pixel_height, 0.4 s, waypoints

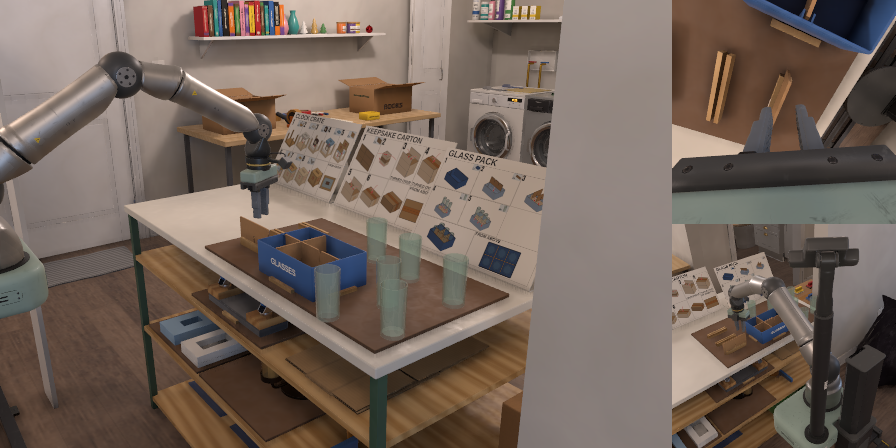R -204 483 1552, 0 100 0, -43 0 -90, 26. Base. Camera 614, 0 32 95, 100 1 0

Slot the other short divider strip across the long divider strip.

R250207127500543500500
